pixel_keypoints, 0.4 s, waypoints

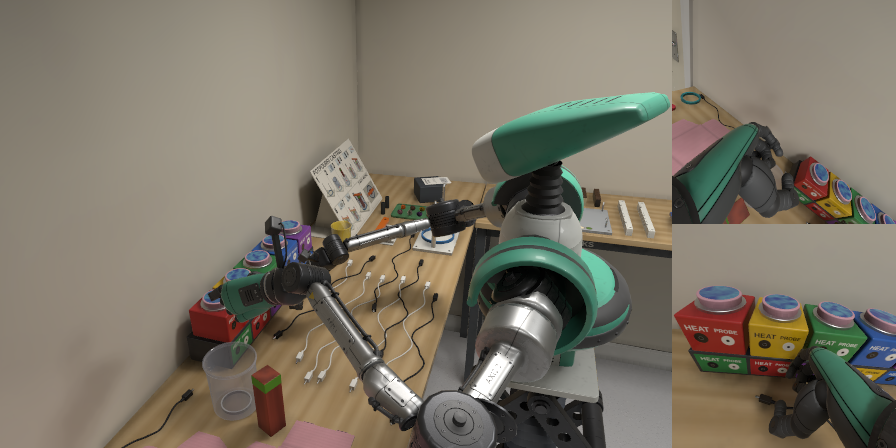R -140 226 1415, -25 96 8, -79 -25 56, 20, tips 16 23 107, 17 72 108, 6 44 74, -10 41 66, -22 39 59. L -187 121 1009, -20 5 98, 92 -33 20, 15, tips 18 -26 107, 17 -68 107, 6 -43 74, -10 -40 67, -21 -39 60. Base. Camera 895, -4 -90 -43

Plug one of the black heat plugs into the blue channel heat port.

R457584517451650518443644514t500501500i500497500m499500499r500499500l501500501 L404598500414585501394597500t500500500i500500500m500501500r500500500l500499500 B500500500
